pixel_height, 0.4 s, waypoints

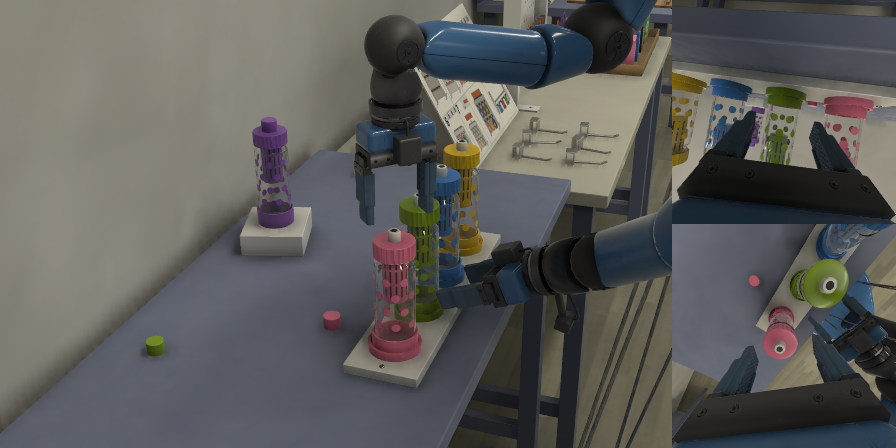R 59 562 1190, 0 100 0, 93 0 37, 76. L 154 715 1239, -75 43 51, -56 0 -83, 76. Base. Camera 793, -2 44 90, 100 4 0

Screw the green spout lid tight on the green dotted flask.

R418175239501445500500 L460285078 B500500500
